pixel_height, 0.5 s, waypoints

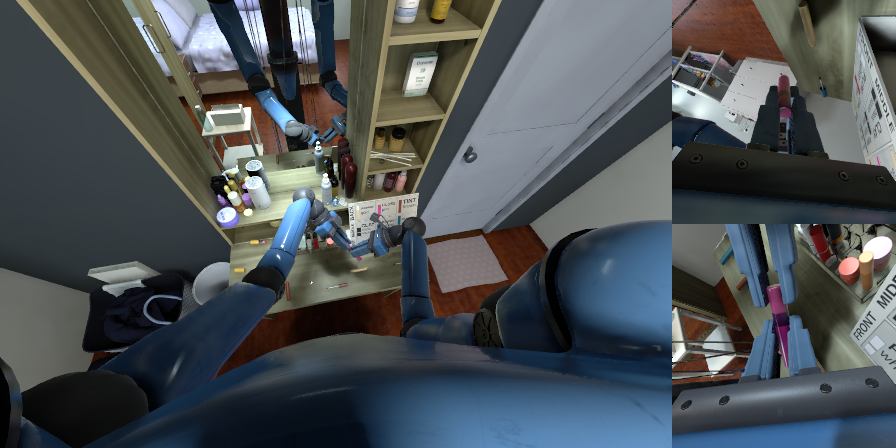R 70 751 355, -79 61 -7, 22 38 90, 15. L 36 729 372, 63 64 -43, 33 28 90, 15. Base. Camera 893, 0 85 53, 100 0 0

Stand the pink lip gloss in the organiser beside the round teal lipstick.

R354250142499500500515 L345243164515516490485 B500500500
